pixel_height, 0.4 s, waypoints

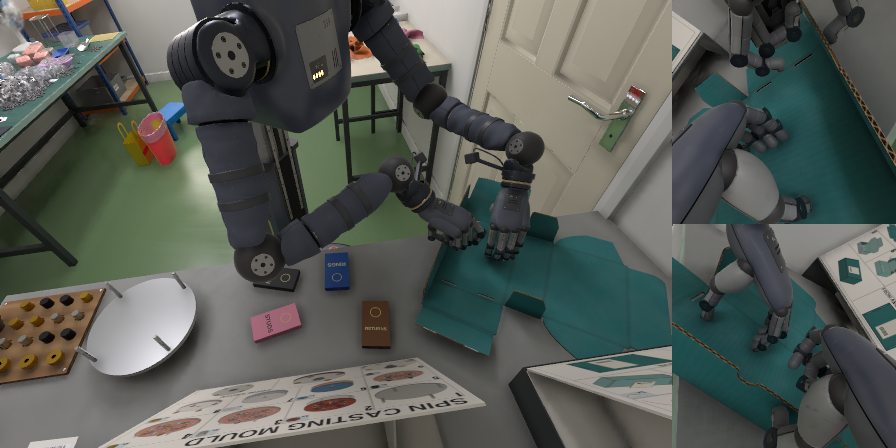R 220 578 478, 18 98 -9, 88 -20 -43, 26, tips 15 19 106, 16 76 107, 6 43 74, -10 41 66, -21 39 59. L 322 617 510, 1 100 -1, 37 0 93, 63, tips 16 -7 124, 20 -86 125, 4 -86 125, -12 -87 122, -28 -88 109. Base. Camera 634, -6 71 70, 100 9 0

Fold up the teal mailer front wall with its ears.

R470252049498510496499t499500499i500500500m500500500r500500501l500500501 L488244000501501501498t499498500i501501500m500500500r500500500l500500500 B500500500
